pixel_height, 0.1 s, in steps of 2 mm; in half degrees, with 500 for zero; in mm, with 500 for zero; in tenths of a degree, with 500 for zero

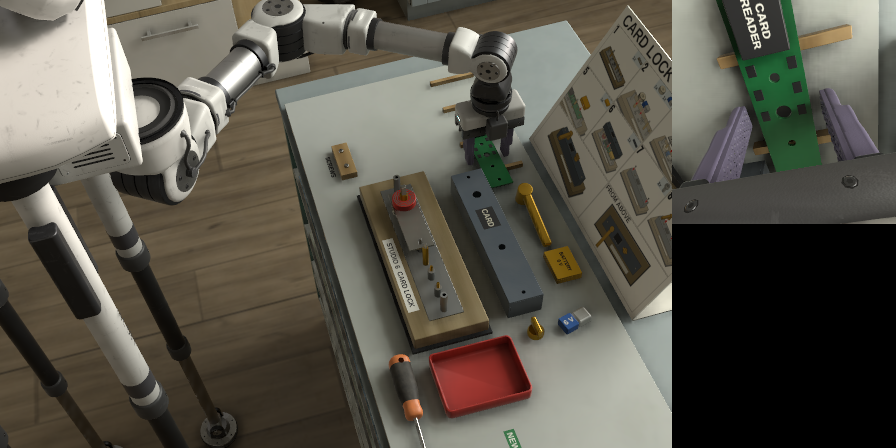R 165 1132 1083, -1 100 1, 97 0 24, 56. Base. Camera 2013, -7 77 64, 100 10 0

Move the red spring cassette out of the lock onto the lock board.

R486146449500500500500 B500500500
